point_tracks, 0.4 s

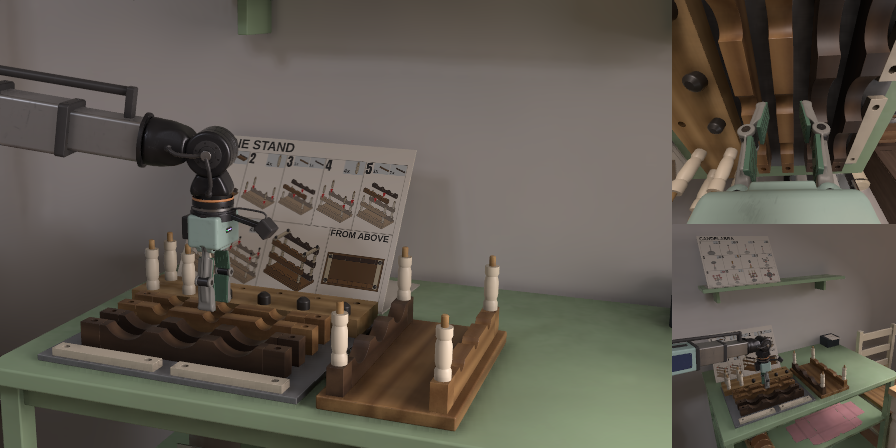R -188 113 1508, -1 97 23, -37 21 -91, 37. Camera 1336, 1 -97 -23
0: (212.4, 220.4, 1.480)
1: (222.5, 290.8, 1.534)
2: (204.6, 301.1, 1.482)

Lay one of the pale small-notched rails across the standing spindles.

0: (213.1, 249.9, 1.489)
1: (223.1, 318.8, 1.543)
2: (205.4, 330.1, 1.491)
